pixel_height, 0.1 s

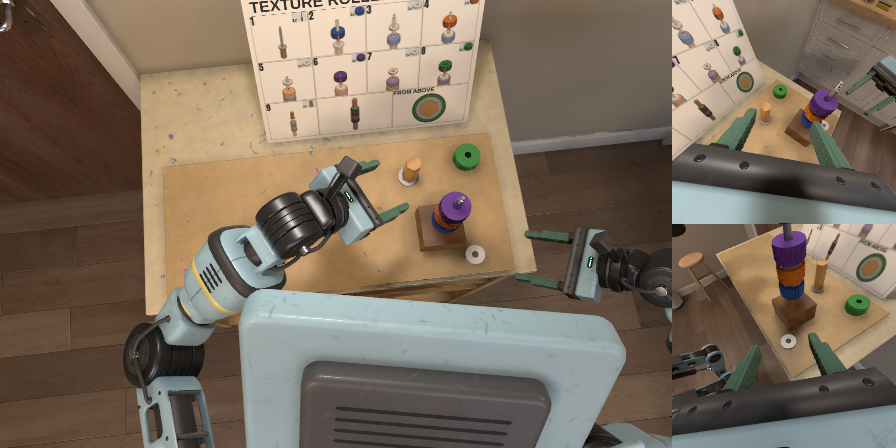R 330 902 164, -76 60 26, 29 -5 96, 66. L 78 813 261, 69 57 44, 53 1 -85, 75. Base. Camera 1030, 0 97 24, 100 0 0

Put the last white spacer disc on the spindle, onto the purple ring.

R509254084494493498500 L384186218500500500500 B500500500
